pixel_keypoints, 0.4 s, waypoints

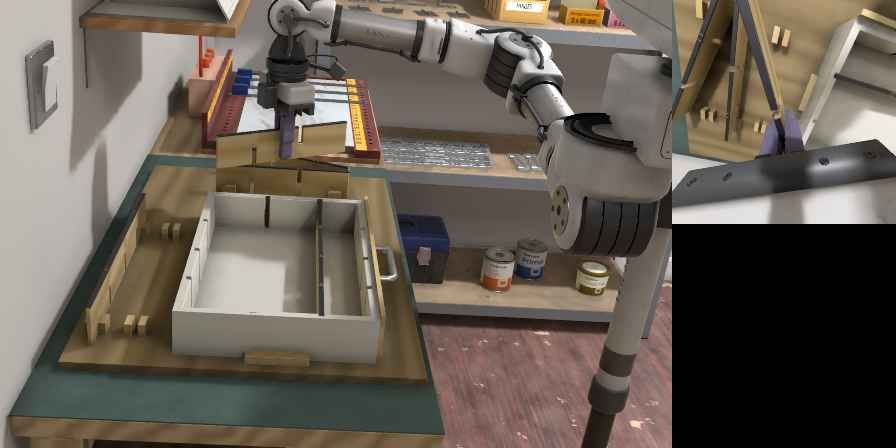R -88 -125 1401, -7 91 41, 51 39 -77, 5. Base. Camera 602, 7 -91 -41

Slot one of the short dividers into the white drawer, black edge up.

R451293471441400467453403476 B500500500
